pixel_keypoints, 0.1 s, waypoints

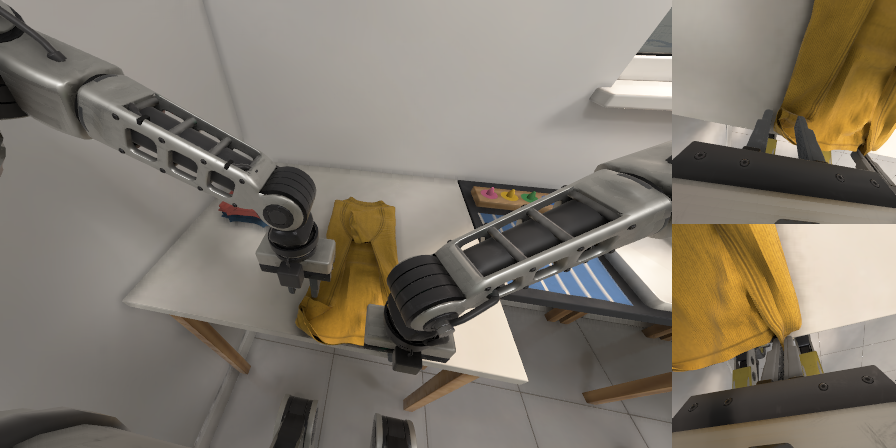R 102 220 378, 5 72 69, 98 9 -16, 3. L -60 118 416, 0 71 70, 98 12 -12, 32. Base. Camera 437, 0 -71 -70

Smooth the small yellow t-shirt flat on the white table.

R571650500553690499564693501 L460539522482602517456596518 B499500500
